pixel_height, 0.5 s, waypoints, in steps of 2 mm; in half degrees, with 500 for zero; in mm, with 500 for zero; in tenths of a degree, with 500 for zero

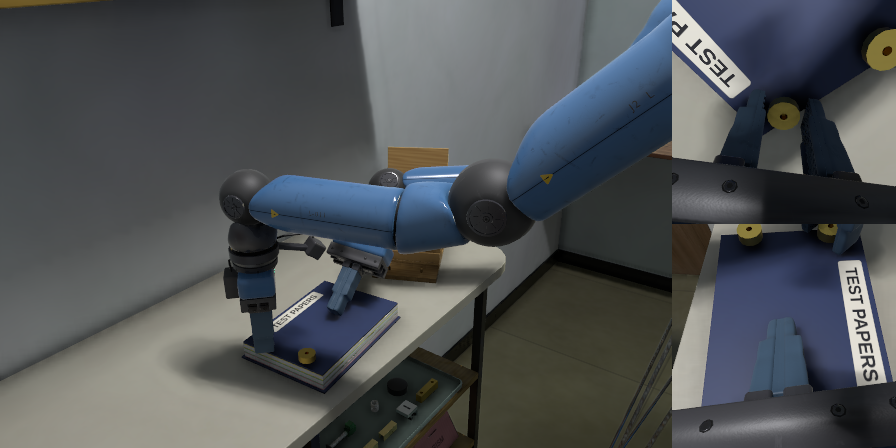R -25 487 773, -44 62 -64, -86 -11 49, 0. L -134 490 702, -1 100 0, 12 0 -99, 32. Base. Camera 1336, -2 41 91, 100 5 0

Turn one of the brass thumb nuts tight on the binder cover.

R337308421501500499501 L263335423500374500500
